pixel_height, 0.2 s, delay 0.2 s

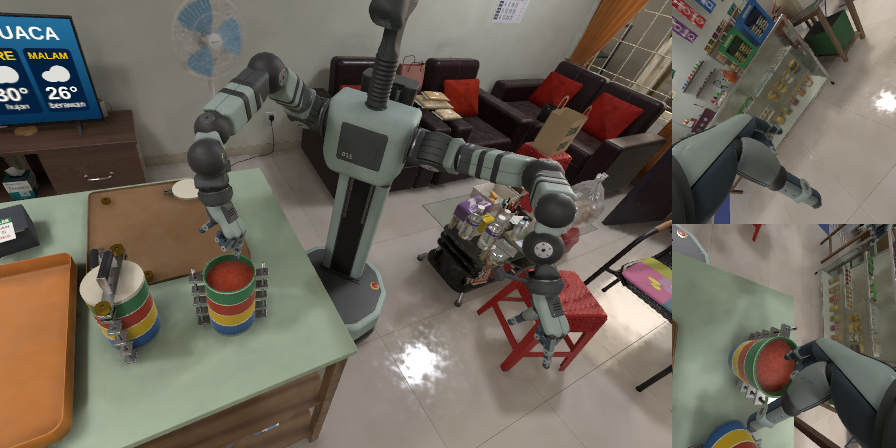R -170 574 524, -40 92 -1, 84 36 -40, 59, tips 12 -10 103, 13 86 105, 6 37 63, -8 34 55. L 488 585 349, 1 100 -5, -33 5 94, 61, tips 13 11 103, 13 -89 104, 5 -37 63, -9 -34 56. Base. Camera 810, 10 67 73, 99 -15 0

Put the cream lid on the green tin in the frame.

R219241237500500500501t500500500i501504499m500500500r500500500 L527339228500500500499t500500500i500500500m500500501r500500501 B473466398
